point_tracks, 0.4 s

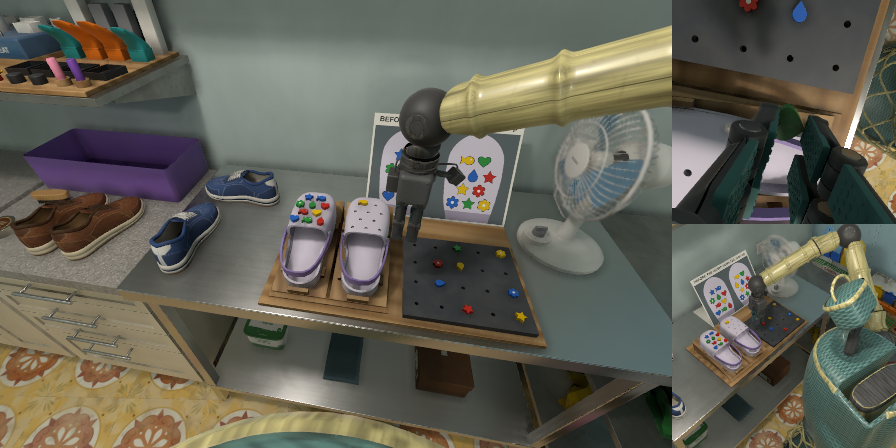R 143 9 616, 0 75 67, -26 64 -72, 18. Base. Camera 615, 0 -74 -67
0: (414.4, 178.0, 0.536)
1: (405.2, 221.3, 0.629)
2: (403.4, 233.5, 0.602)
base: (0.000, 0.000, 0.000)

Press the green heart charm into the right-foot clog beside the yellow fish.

0: (384.3, 148.7, 0.608)
1: (379.3, 191.8, 0.700)
2: (378.0, 200.3, 0.677)
